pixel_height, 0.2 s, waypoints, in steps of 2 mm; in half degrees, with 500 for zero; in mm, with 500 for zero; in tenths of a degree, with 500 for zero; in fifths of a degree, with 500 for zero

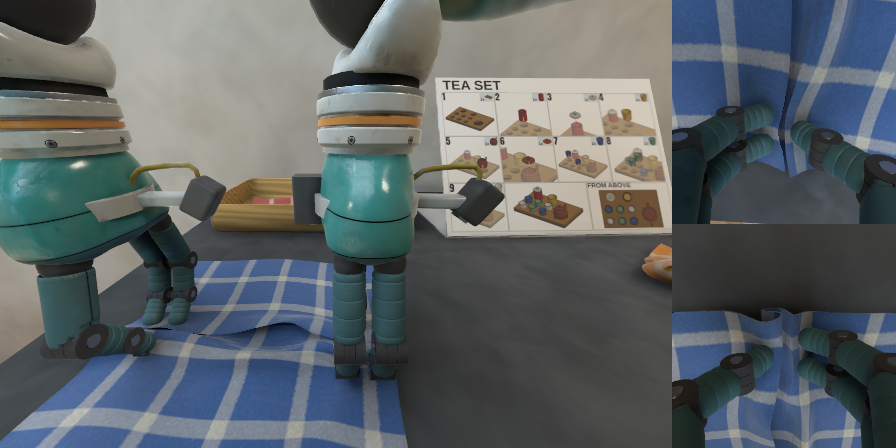R 19 159 137, 0 100 -4, 1 -4 -100, 16, tips 0 -16 143, 12 18 145, -12 17 145. L -161 159 146, 0 100 3, 2 3 -100, 11, tips 0 13 144, 12 -15 146, -12 -14 146. Base. Head 0 23. Camera 975, 0 39 92, 100 0 0

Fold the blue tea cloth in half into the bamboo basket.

R357336407500500500491t500504499i500495499m500496499 L153327407500500500489t500495498i500506498m500505498 B500500500 E500500
